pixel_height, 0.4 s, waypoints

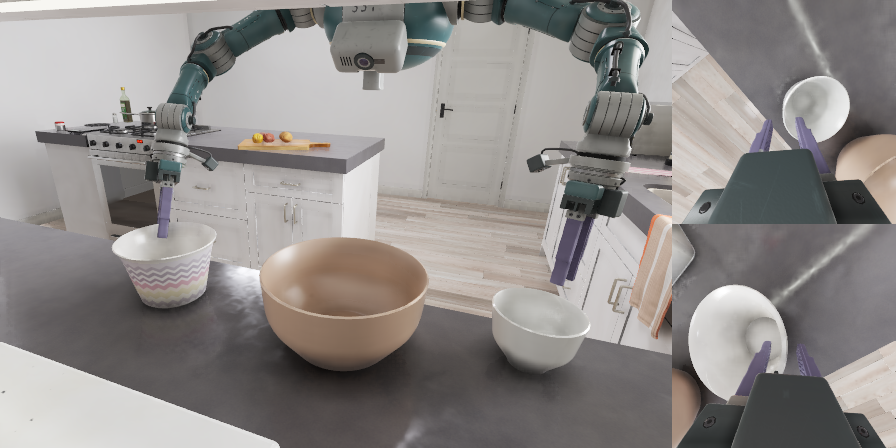R -342 291 703, -8 92 -39, -47 31 83, 37. L 344 264 501, -11 99 -10, -76 -15 -63, 33. Camera 391, 1 36 93, 100 -2 0

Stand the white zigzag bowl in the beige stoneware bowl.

R163243076500500500500 L563273126
